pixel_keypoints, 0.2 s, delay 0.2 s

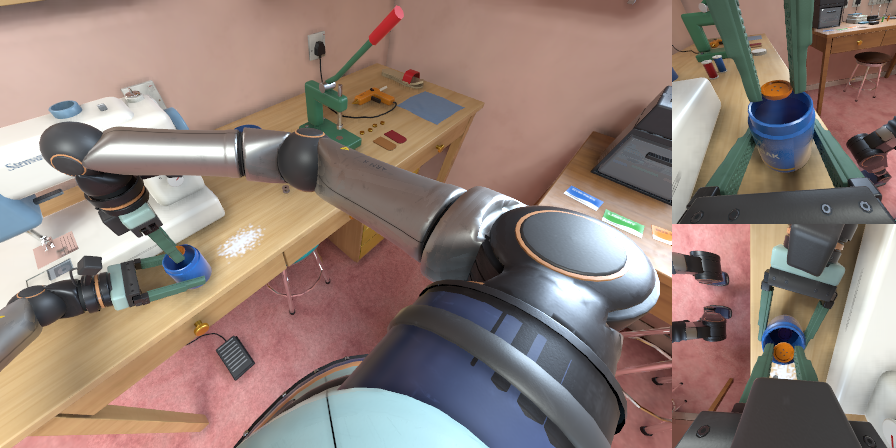R -317 52 498, 2 63 78, -69 -55 47, 27. L -309 94 557, 77 -18 61, 56 65 -52, 68. Camera 1283, 0 -62 -78

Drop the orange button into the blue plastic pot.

R301479509340545521337535495 L288590500363583505354544496
